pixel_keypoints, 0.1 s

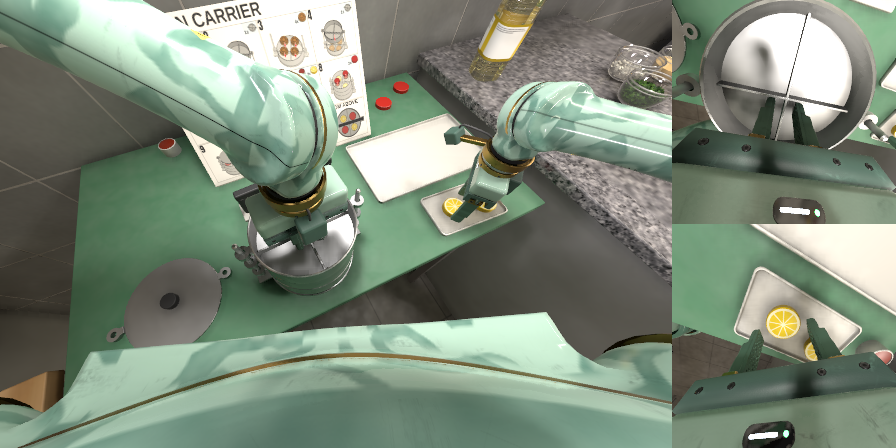R 267 -43 476, 0 46 89, 45 -79 41, 61. L -45 20 361, 0 45 89, 88 -42 21, 26. Base. Camera 435, 0 -46 -89

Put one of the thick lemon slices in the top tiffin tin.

R658410504 L459448475484505482457524481 B500500500
